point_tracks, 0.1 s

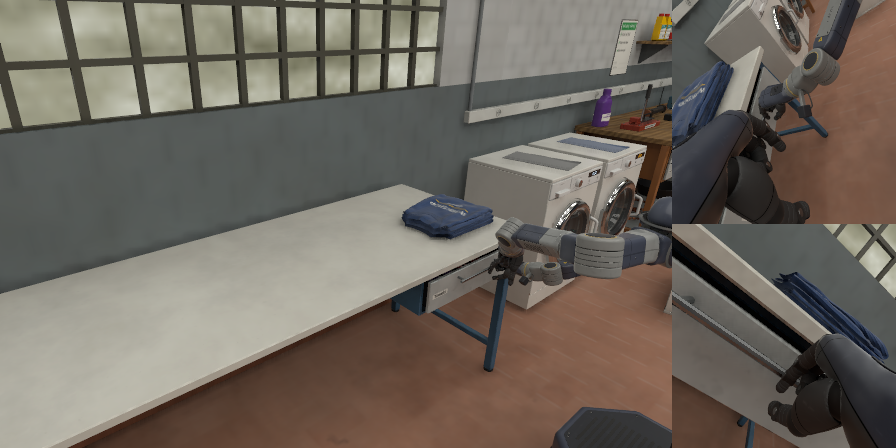R 623 200 1817, -38 53 76, -49 -81 32, 3, tips 15 34 125, 16 60 126, 6 44 74, -10 40 66, -22 39 60. L 565 162 1462, 4 89 46, -45 43 -78, 40, tips 15 -8 125, 16 -84 126, 6 -43 74, -10 -41 65, -22 -40 59. Base. Camera 1611, 0 -92 -40
0: (512.4, 259.0, 1.727)
1: (493.7, 275.7, 1.814)
2: (490.3, 270.9, 1.821)
3: (0.015, 0.034, 0.125)
4: (0.016, 0.060, 0.126)
5: (0.006, 0.044, 0.074)
6: (-0.010, 0.040, 0.066)
7: (-0.022, 0.039, 0.060)
10: (517.3, 241.2, 1.407)
11: (510.3, 278.8, 1.438)
12: (513.1, 269.0, 1.486)
13: (0.015, -0.008, 0.125)
14: (0.016, -0.084, 0.126)
15: (0.006, -0.043, 0.074)
16: (-0.010, -0.041, 0.065)
17: (-0.022, -0.040, 0.059)
base: (0.000, 0.000, 0.000)

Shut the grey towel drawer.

0: (510.6, 258.3, 1.732)
1: (492.3, 275.2, 1.819)
2: (488.4, 269.8, 1.827)
3: (0.015, 0.034, 0.124)
4: (0.015, 0.066, 0.127)
6: (-0.010, 0.041, 0.065)
7: (-0.021, 0.039, 0.060)
10: (517.1, 241.3, 1.407)
11: (510.1, 278.8, 1.439)
12: (512.9, 269.1, 1.486)
13: (0.015, -0.009, 0.125)
14: (0.016, -0.085, 0.126)
15: (0.006, -0.043, 0.073)
17: (-0.021, -0.040, 0.059)
